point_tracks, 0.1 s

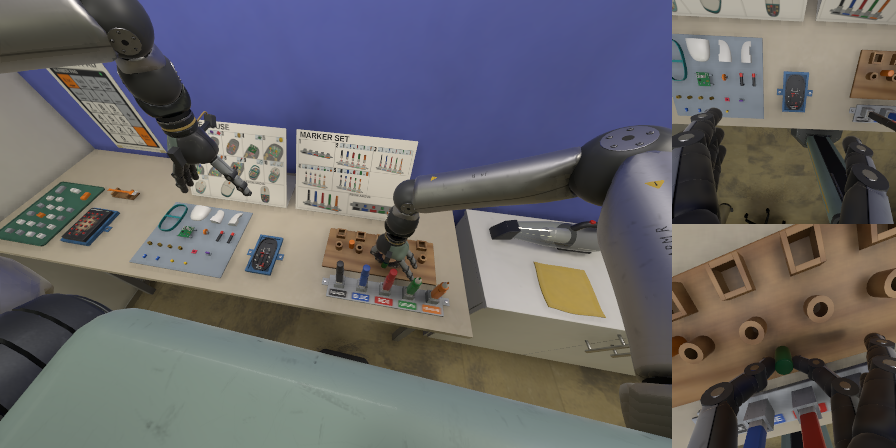R 164 123 733, 1 58 81, 91 34 -25, 15, tips 0 -17 145, 23 89 139, 0 15 146, -23 91 139. L -287 -92 537, 0 58 81, 98 17 -12, 126, tips 0 76 145, 23 -74 147, 0 -74 147, -23 -74 147. Base. Camera 711, 0 -58 -81
0: (392.3, 241.8, 0.636)
1: (380.0, 258.7, 0.737)
2: (390.2, 262.7, 0.729)
3: (0.000, -0.017, 0.145)
4: (0.023, 0.089, 0.139)
5: (0.000, 0.015, 0.146)
6: (-0.023, 0.091, 0.139)
10: (188.9, 140.4, 0.439)
11: (243.6, 189.2, 0.528)
12: (187.8, 180.0, 0.545)
13: (0.000, 0.076, 0.145)
14: (0.023, -0.074, 0.147)
15: (0.000, -0.074, 0.147)
16: (-0.023, -0.074, 0.147)
base: (0.000, 0.000, 0.000)

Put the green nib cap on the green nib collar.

0: (392.4, 241.7, 0.635)
1: (382.2, 259.4, 0.735)
2: (388.1, 261.7, 0.730)
3: (0.000, -0.007, 0.141)
4: (0.023, 0.082, 0.143)
5: (0.000, -0.001, 0.140)
6: (-0.023, 0.088, 0.140)
10: (188.9, 140.4, 0.439)
11: (243.7, 189.2, 0.528)
12: (187.9, 180.0, 0.545)
